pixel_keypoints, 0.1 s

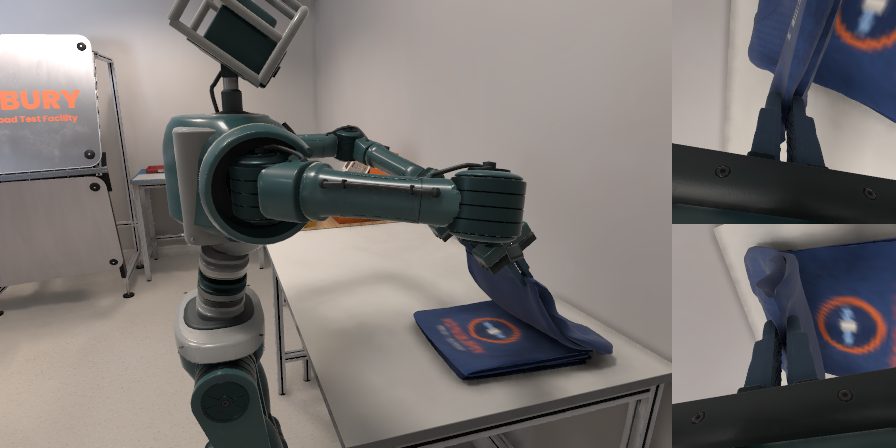R 388 110 886, 59 71 38, -77 64 -2, 7. L 341 54 1078, 60 70 38, -76 65 -2, 7. Base. Camera 581, -1 -96 -28

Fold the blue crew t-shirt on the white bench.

R658520499686577499679586499 L608483501629537500634529500
